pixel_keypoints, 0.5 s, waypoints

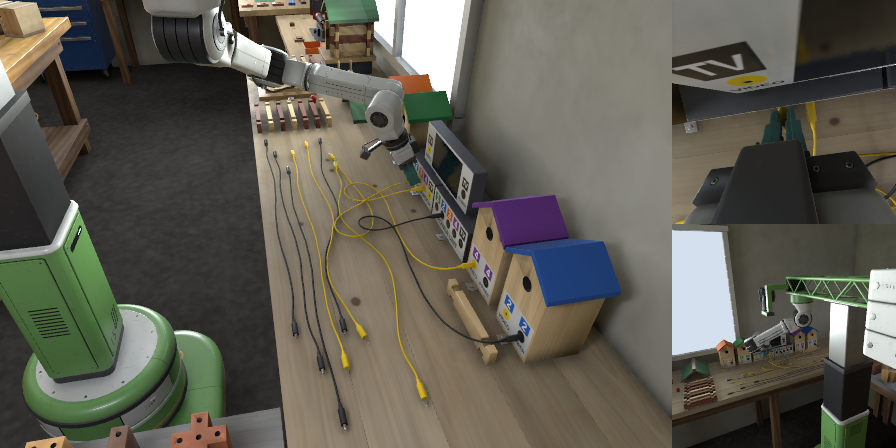R 210 -125 1277, 42 68 60, 19 58 -79, 10. Base. Camera 712, 0 -80 -60

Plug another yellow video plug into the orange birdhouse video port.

R559379499571425502577436496 B499500500
